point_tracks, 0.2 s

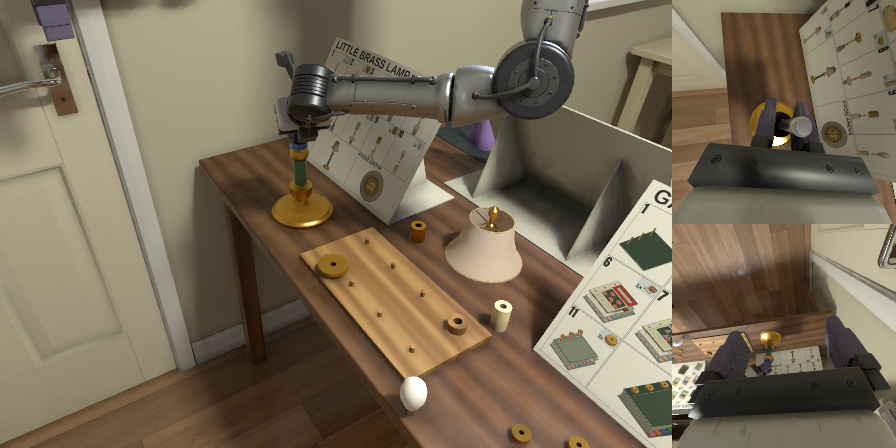R -447 -318 781, 0 80 59, -53 -50 68, 94. L -74 -189 958, -21 12 97, 96 -17 23, 21. Base. Camera 615, 0 -81 -59
0: (24.7, -64.6, 0.710)
1: (58.2, 31.1, 0.742)
2: (48.1, 14.8, 0.820)
10: (306.5, 104.2, 0.841)
11: (307.0, 124.5, 0.963)
12: (286.3, 127.2, 0.953)
base: (0.000, 0.000, 0.000)

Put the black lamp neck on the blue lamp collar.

0: (24.8, -64.5, 0.710)
1: (58.2, 31.1, 0.742)
2: (48.2, 14.9, 0.820)
10: (306.4, 104.2, 0.841)
11: (316.9, 123.2, 0.967)
12: (276.1, 128.5, 0.948)
